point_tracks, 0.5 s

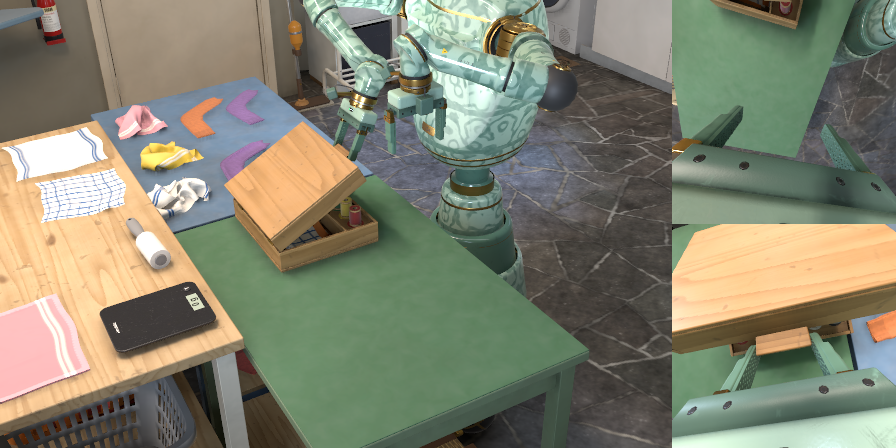R 23 -188 2160, -33 89 32, -46 -45 77, 70. L 172 -180 1816, 6 85 53, 89 -29 37, 109. Base. Camera 1966, -5 -85 -52
0: (359.7, 105.4, 2.122)
1: (352.4, 156.0, 2.126)
2: (335.8, 142.7, 2.195)
10: (414.7, 87.2, 1.753)
11: (440.3, 132.0, 1.840)
12: (389.2, 146.9, 1.793)
base: (0.000, 0.000, 0.000)

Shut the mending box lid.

0: (363.5, 123.4, 2.154)
1: (359.4, 173.3, 2.164)
2: (343.6, 160.7, 2.230)
10: (414.3, 87.4, 1.753)
11: (440.0, 132.1, 1.840)
12: (388.9, 147.1, 1.793)
